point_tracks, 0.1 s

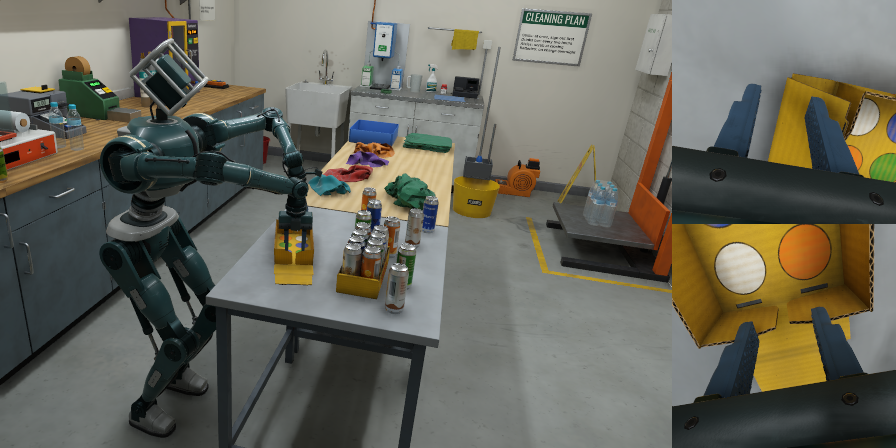R -139 77 1785, -6 92 38, 100 3 8, 44. L -120 -55 2079, 20 90 39, 8 38 -92, 37. Base. Camera 1659, 7 -92 -39
0: (294.9, 212.6, 1.740)
1: (284.5, 245.4, 1.783)
2: (303.3, 245.8, 1.788)
10: (297.7, 180.5, 2.033)
11: (304.7, 211.5, 2.053)
12: (304.3, 206.4, 2.106)
base: (0.000, 0.000, 0.000)

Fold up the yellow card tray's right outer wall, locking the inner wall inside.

0: (294.7, 217.4, 1.746)
1: (283.5, 249.8, 1.789)
2: (302.7, 250.4, 1.795)
10: (294.5, 180.9, 2.019)
11: (304.9, 211.9, 2.032)
12: (304.5, 205.2, 2.099)
